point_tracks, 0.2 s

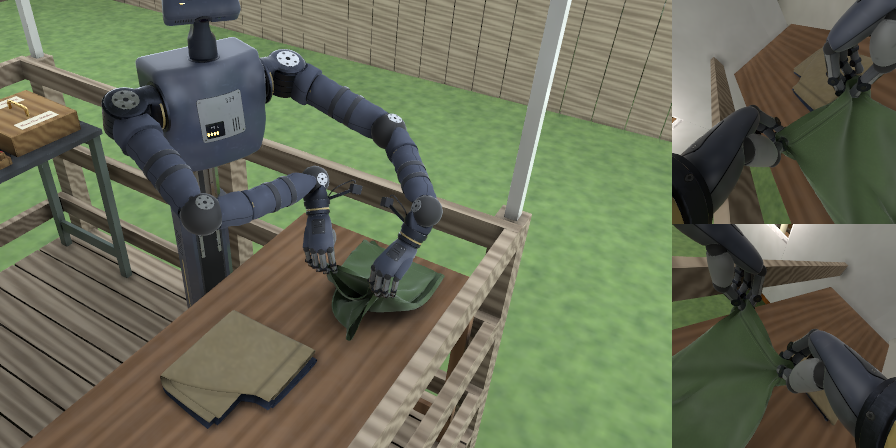R -11 107 1577, 17 79 59, -6 61 -79, 0, tips 17 50 120, 23 59 126, 4 55 124, -13 52 121, -28 53 109. L 109 153 1515, -10 75 65, 68 -43 60, 0, tips 15 -57 117, 23 -60 126, 3 -59 125, -13 -53 121, -28 -54 110. Base. Camera 1224, 2 -81 -59
0: (322.1, 228.1, 1.506)
1: (331.0, 262.4, 1.585)
2: (330.6, 267.6, 1.569)
3: (0.017, 0.050, 0.120)
4: (0.023, 0.059, 0.126)
5: (0.004, 0.055, 0.124)
6: (-0.013, 0.052, 0.121)
7: (-0.028, 0.053, 0.109)
10: (387.4, 250.2, 1.437)
11: (382.3, 283.7, 1.521)
12: (377.1, 287.7, 1.509)
13: (0.015, -0.057, 0.117)
14: (0.023, -0.060, 0.126)
15: (0.003, -0.059, 0.125)
16: (-0.013, -0.053, 0.121)
17: (-0.028, -0.054, 0.110)
base: (0.000, 0.000, 0.000)

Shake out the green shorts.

0: (323.6, 219.5, 1.496)
1: (332.2, 254.7, 1.575)
2: (332.1, 259.8, 1.559)
3: (0.021, 0.079, 0.101)
4: (0.019, 0.034, 0.114)
5: (0.005, 0.045, 0.119)
10: (391.0, 240.1, 1.431)
11: (385.3, 274.7, 1.514)
12: (380.3, 278.7, 1.501)
13: (0.020, -0.078, 0.103)
14: (0.019, -0.034, 0.114)
15: (0.004, -0.047, 0.119)
